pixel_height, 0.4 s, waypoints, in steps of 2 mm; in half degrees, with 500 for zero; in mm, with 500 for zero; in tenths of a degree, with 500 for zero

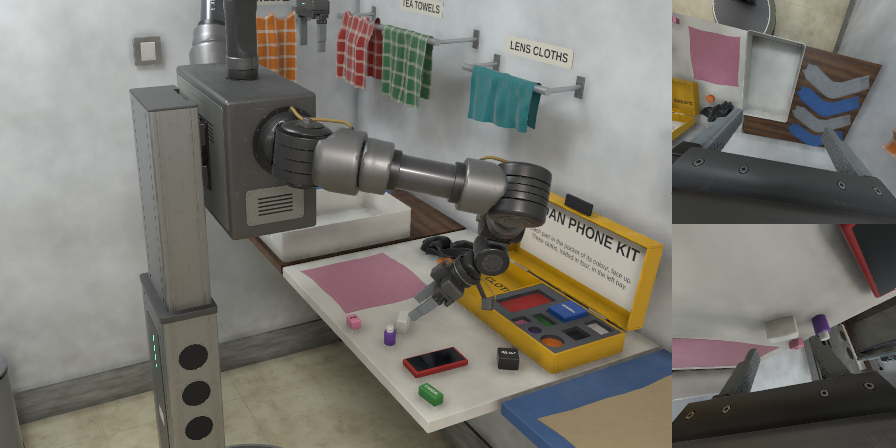R 188 803 1420, -68 71 18, -26 0 -97, 70. L -62 331 2010, 0 100 0, -43 0 90, 110. Base. Camera 1648, 0 39 92, 100 -1 0

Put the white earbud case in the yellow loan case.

R411305421485500448495 L311043659 B500500500
